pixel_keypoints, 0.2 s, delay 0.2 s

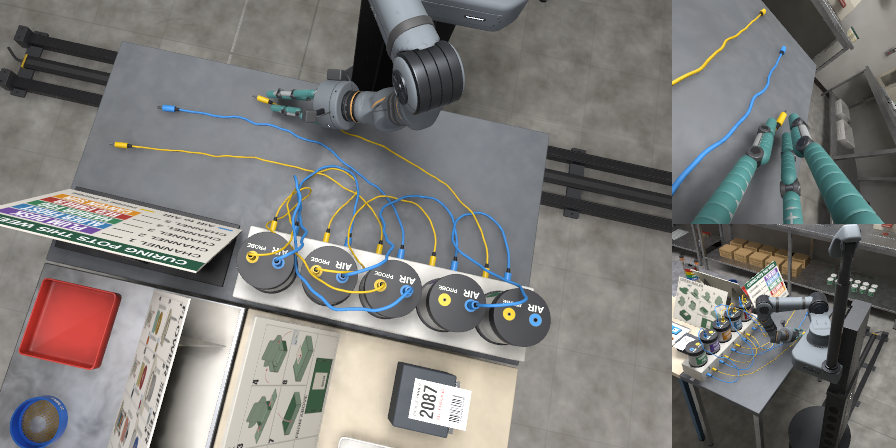R -135 -287 1098, -83 -21 53, -44 -35 -83, 24. Base. Camera 1058, 3 -20 -98

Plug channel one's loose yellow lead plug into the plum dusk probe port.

R480318501 B500500500
